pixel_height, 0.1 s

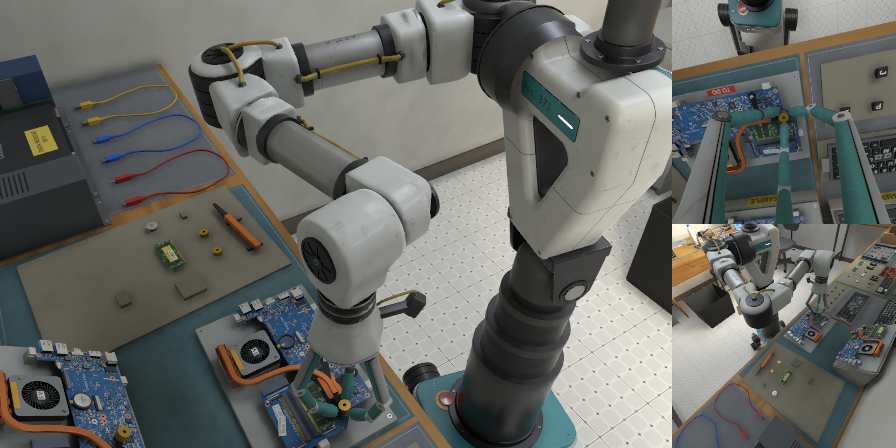R 10 651 367, 0 100 0, -19 0 -98, 18, tips 0 -15 199, 14 7 199, -13 8 199. Base. Camera 694, 0 68 74, 100 0 0

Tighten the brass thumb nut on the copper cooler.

R344404043500421500501t500499501i501501501m499500501 B500500500
